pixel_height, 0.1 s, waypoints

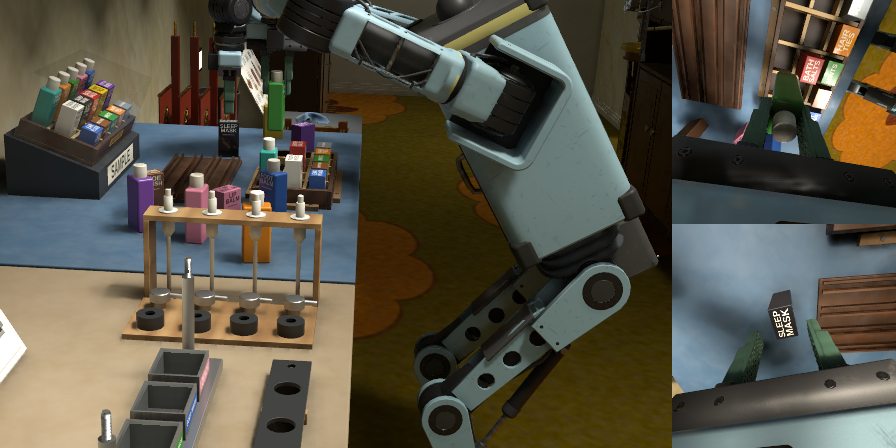R -214 413 2054, -1 100 1, 12 1 -99, 52. L -99 327 1812, 1 100 -1, 100 -1 -3, 29. Base. Camera 525, 1 31 95, 100 -4 0

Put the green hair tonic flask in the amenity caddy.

R228105112 L275113143501500500493 B500500500
